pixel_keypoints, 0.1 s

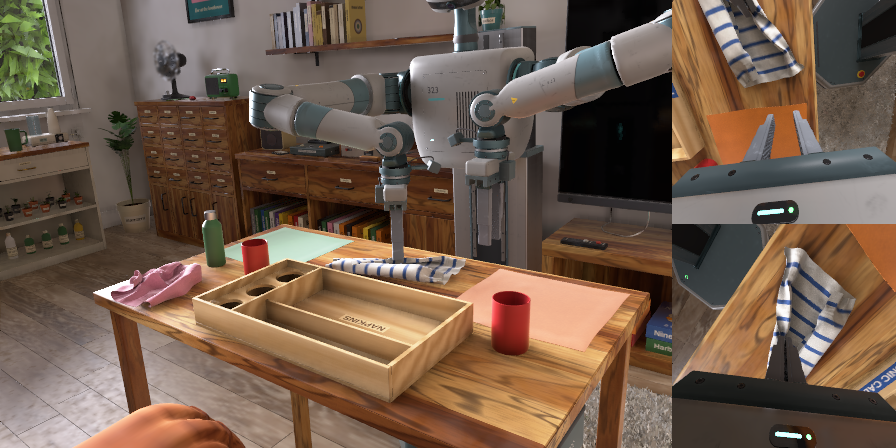R 141 67 1271, 6 96 28, -13 28 -95, 2. L 317 25 1157, 6 96 28, 63 -25 73, 35. Base. Camera 460, -6 -96 -28

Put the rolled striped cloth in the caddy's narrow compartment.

R559454506562527508561533504 L652431500657511500646522500 B500500500
